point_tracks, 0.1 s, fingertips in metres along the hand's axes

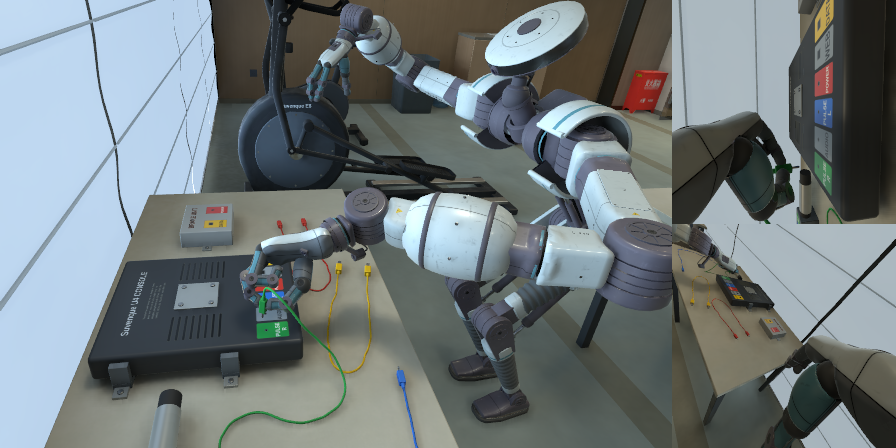R -14 -431 1506, -5 88 48, -73 30 -61, 119, tips 21 -14 152, 30 130 154, 6 130 154. L -131 144 793, -37 83 -41, 93 32 -19, 0, tips 25 -43 133, 27 -70 135, 9 -56 78. Base. Camera 635, 5 -88 -48
0: (332.5, 54.0, 1.448)
1: (346.0, 89.9, 1.549)
2: (314.8, 95.0, 1.463)
3 thumb: (0.021, -0.014, 0.152)
4 index: (0.030, 0.130, 0.154)
5 middle: (0.006, 0.130, 0.154)
10: (288.2, 246.7, 0.842)
11: (265.0, 307.8, 0.791)
12: (254.6, 303.7, 0.794)
13 thumb: (0.025, -0.043, 0.133)
14 index: (0.027, -0.070, 0.135)
15 middle: (0.009, -0.056, 0.078)
base: (0.000, 0.000, 0.000)

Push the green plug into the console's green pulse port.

0: (332.5, 54.1, 1.448)
1: (345.9, 90.0, 1.549)
2: (314.8, 95.0, 1.463)
5 middle: (0.006, 0.130, 0.155)
10: (289.3, 249.6, 0.844)
11: (266.2, 310.9, 0.794)
12: (256.0, 306.9, 0.799)
13 thumb: (0.026, -0.050, 0.130)
14 index: (0.029, -0.062, 0.131)
15 middle: (0.009, -0.056, 0.079)
